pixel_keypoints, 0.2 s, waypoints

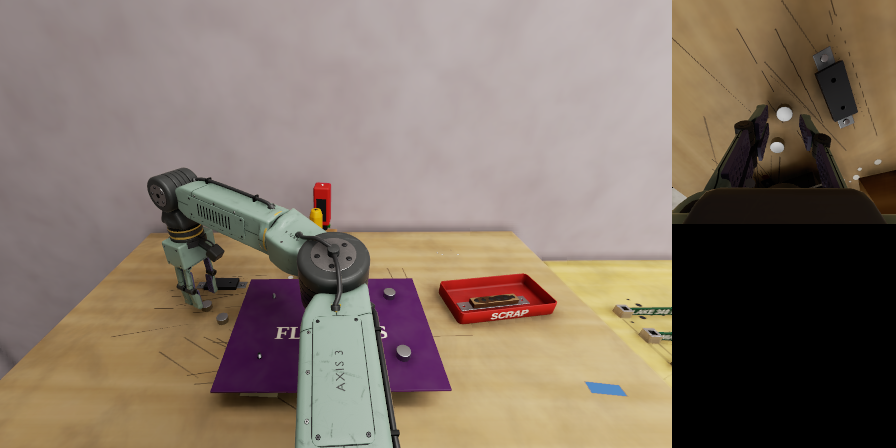R -299 152 691, 0 88 47, 46 -42 78, 40. Base. Camera 514, 0 -88 -48

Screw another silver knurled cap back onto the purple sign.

R358548521 B499500500
